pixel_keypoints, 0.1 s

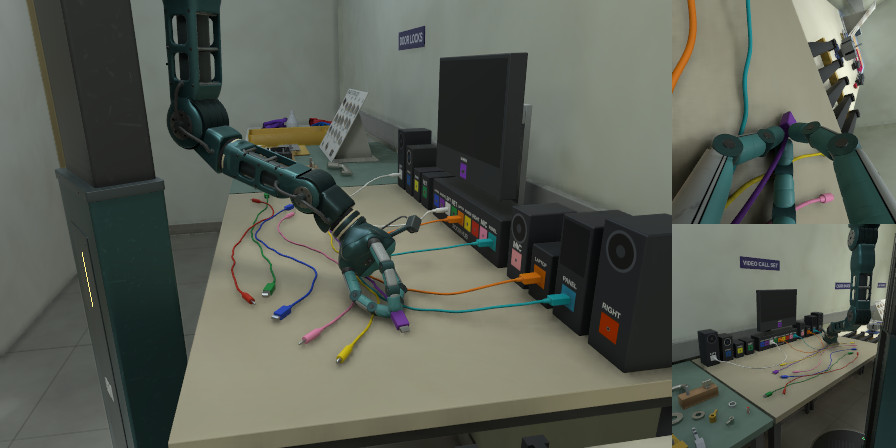R 81 124 732, 29 70 -65, -75 -25 -61, 3, tips 0 -9 153, 13 7 154, -5 3 151. Base. Camera 1210, -3 -95 -30

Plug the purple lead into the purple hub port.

R527534500557623499549621502t500501500i491495497m499501501 B500500500
